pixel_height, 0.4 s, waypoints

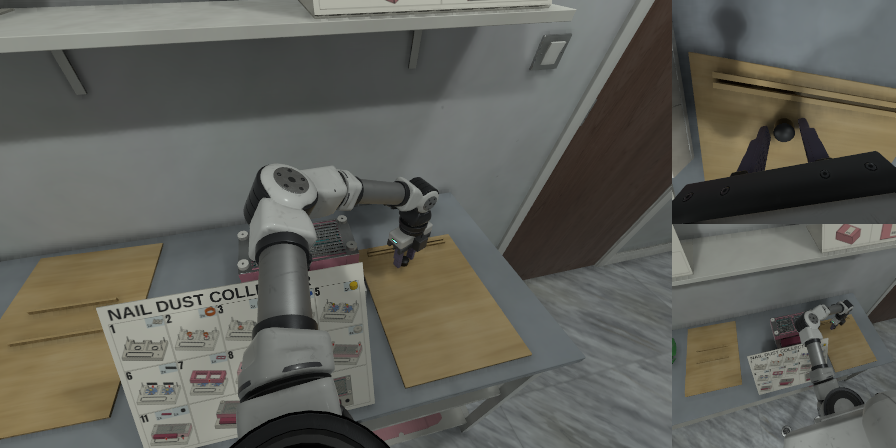R 189 648 531, 0 100 -1, 81 1 58, 40. Base. Camera 673, 0 70 72, 100 0 0

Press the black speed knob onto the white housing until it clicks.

R403258026501500500478 B500500500
